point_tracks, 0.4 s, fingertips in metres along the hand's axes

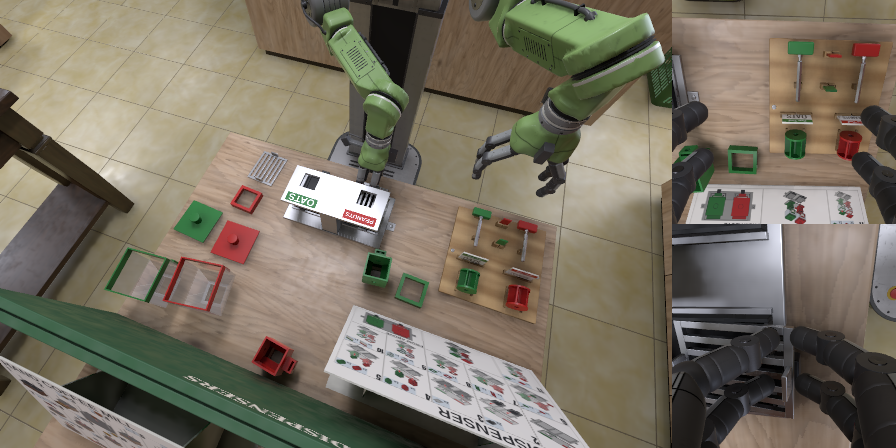R 92 -116 868, -5 54 84, 36 -78 52, 6, tips 18 -10 147, 18 12 148, -18 15 147, -18 -15 146. L 336 -94 602, 4 40 91, 94 30 -17, 102, tips 18 59 147, 18 -59 147, -18 -60 146, -18 59 146. Base. Camera 1575, -4 -40 -91
0: (374.9, 149.1, 0.767)
1: (366.7, 184.6, 0.861)
2: (369.6, 177.9, 0.874)
3 thumb: (0.018, -0.010, 0.147)
4 index: (0.018, 0.012, 0.148)
5 middle: (-0.018, 0.015, 0.147)
6 ring: (-0.018, -0.015, 0.146)
10: (545.9, 132.1, 0.493)
11: (543.5, 182.7, 0.592)
12: (477.6, 165.3, 0.613)
13 thumb: (0.018, 0.059, 0.147)
14 index: (0.018, -0.059, 0.147)
15 middle: (-0.018, -0.060, 0.146)
16 ring: (-0.018, 0.059, 0.146)
base: (0.000, 0.000, 0.000)

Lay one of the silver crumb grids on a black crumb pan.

0: (374.5, 146.2, 0.776)
1: (365.0, 186.9, 0.853)
2: (367.5, 181.7, 0.870)
10: (545.8, 132.1, 0.493)
11: (543.5, 182.7, 0.592)
12: (477.5, 165.3, 0.613)
15 middle: (-0.018, -0.059, 0.146)
